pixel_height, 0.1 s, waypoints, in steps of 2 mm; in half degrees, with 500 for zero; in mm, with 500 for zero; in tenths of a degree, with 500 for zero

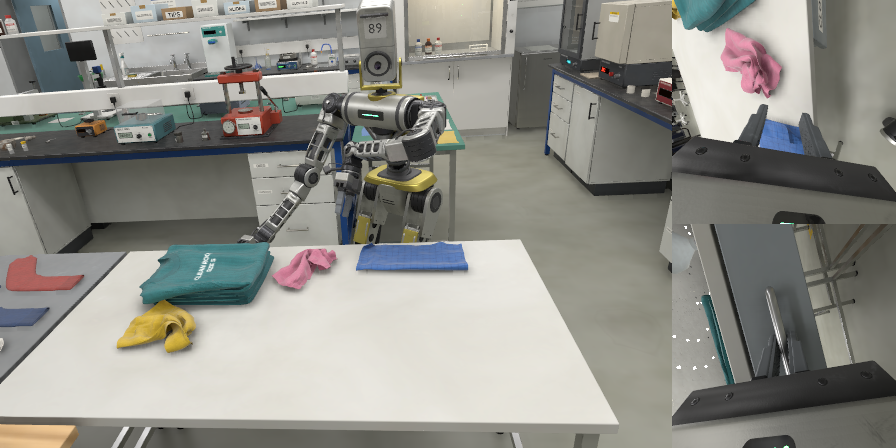R -452 859 1548, -50 14 -86, 6 99 13, 12. L -34 652 1486, -28 82 -50, 41 57 71, 45. Base. Camera 1571, -4 42 91, 100 8 0

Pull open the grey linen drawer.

R234260358498501499488 L341211460499500501500 B500500500
